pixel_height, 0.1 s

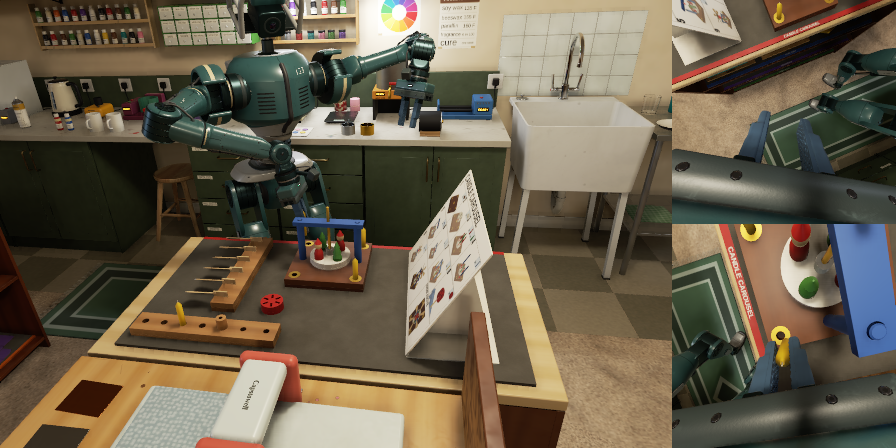R -120 616 1202, 25 97 -6, -22 0 -98, 13. L 197 404 1402, -22 95 -22, -71 0 71, 32. Base. Camera 734, -2 47 88, 100 5 0

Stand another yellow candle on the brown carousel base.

R306224097500496499496 L406122330 B500500500
